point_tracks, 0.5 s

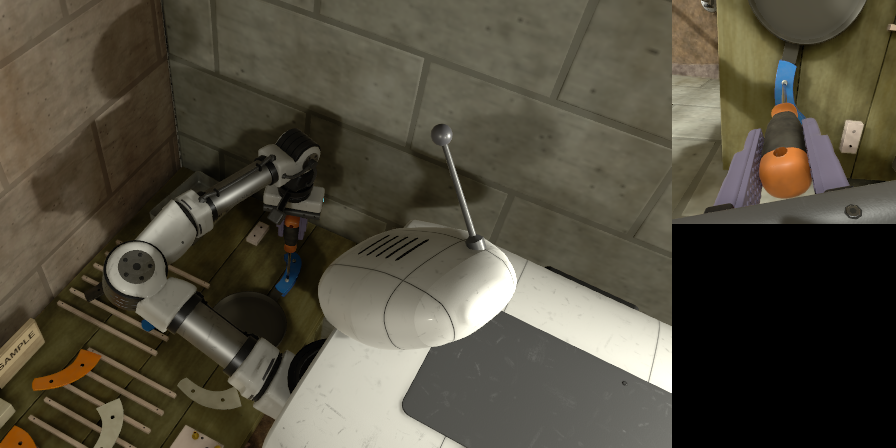R -91 14 1364, -10 64 76, -99 -17 2, 30. Base. Camera 1237, 9 -65 -76
0: (293.6, 189.9, 1.273)
1: (302.7, 232.1, 1.363)
2: (278.4, 227.9, 1.364)
base: (0.000, 0.000, 0.000)

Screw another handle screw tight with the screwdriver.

0: (292.8, 189.7, 1.272)
1: (295.5, 223.8, 1.375)
2: (283.8, 236.2, 1.351)
